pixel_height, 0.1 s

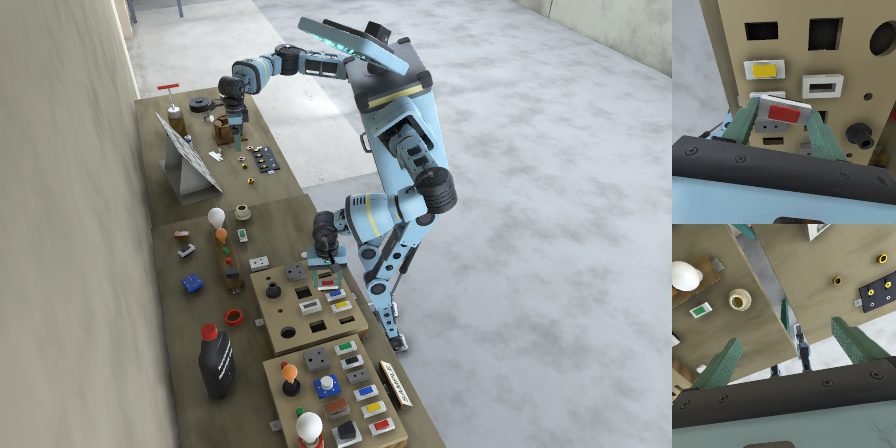R -378 990 1727, -1 100 0, -11 0 99, 110. L -47 1119 1110, 0 100 0, -100 0 -8, 59. Base. Camera 1258, -1 63 78, 100 2 0

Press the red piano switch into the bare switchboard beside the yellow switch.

R238139267 L337294123499484499490
